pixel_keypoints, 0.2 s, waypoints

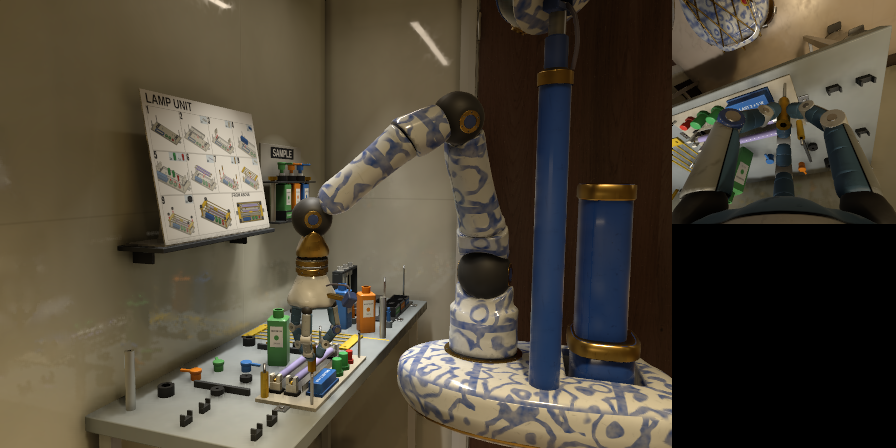R -45 238 987, 0 99 11, -94 3 -33, 9, tips 0 -12 145, 10 6 145, -12 6 146. Base. Camera 430, 0 -100 -8

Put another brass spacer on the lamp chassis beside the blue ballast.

R475599500481692499469693501t500518489i477490485m525486482
